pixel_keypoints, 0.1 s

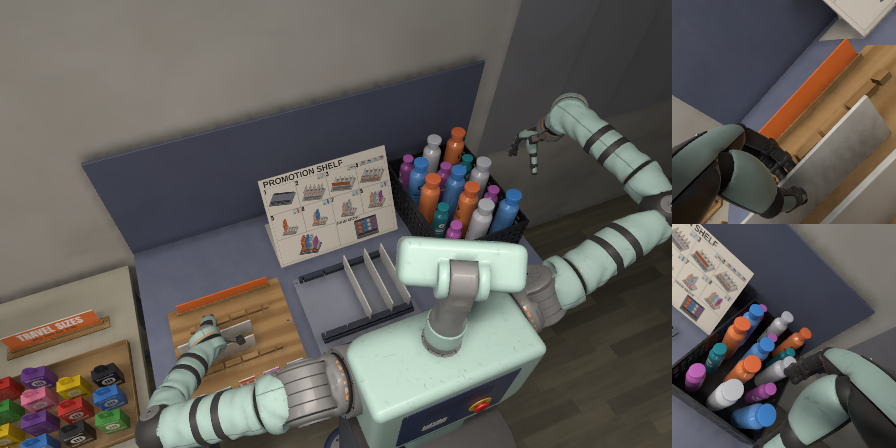R 484 -161 1278, 3 79 61, -28 -58 76, 81, tips 13 -10 103, 18 89 104, 3 90 105. L -342 313 1398, -2 56 83, 40 76 -51, 13, tips 13 -26 105, 20 -52 105, 6 -52 106. Base. Camera 1348, -1 -62 -79

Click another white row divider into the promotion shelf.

R695342500t500500500 L371637500380668502377657498t500494500i500505500m499506500 B500500500
